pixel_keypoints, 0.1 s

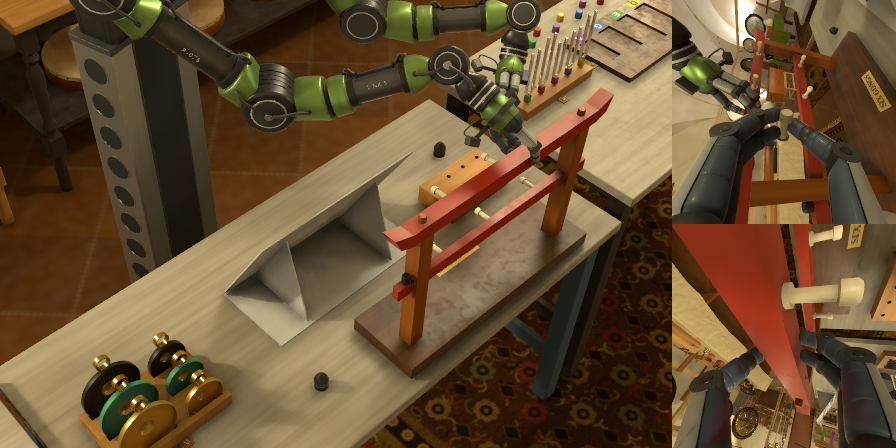R 366 -137 1818, 53 59 61, -51 -34 79, 31, tips 0 -25 145, 12 23 146, -12 23 146. L 346 -228 1967, -23 82 -52, -7 52 85, 5, tips 0 12 145, 12 -11 147, -12 -10 147. Base. Camera 1587, 1 -69 -72

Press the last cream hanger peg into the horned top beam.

R660332500693397503681390497t500520493i500484494m500486495 L692263467673338479673331481t500490495i500509496m500509497 B500500500
